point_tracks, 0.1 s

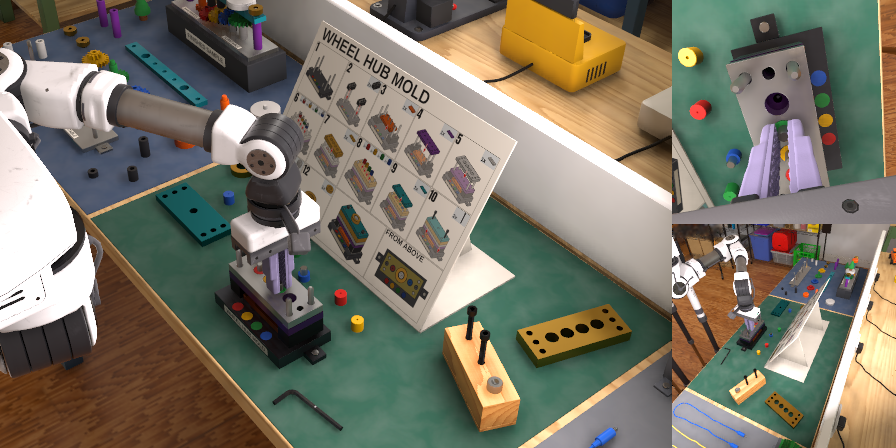R -78 77 1314, 0 77 64, -80 39 -46, 9. Base. Camera 1861, 0 -77 -64
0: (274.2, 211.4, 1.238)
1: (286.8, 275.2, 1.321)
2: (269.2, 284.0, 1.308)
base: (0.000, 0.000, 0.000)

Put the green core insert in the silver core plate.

0: (274.2, 211.5, 1.238)
1: (290.7, 273.3, 1.324)
2: (265.3, 286.0, 1.305)
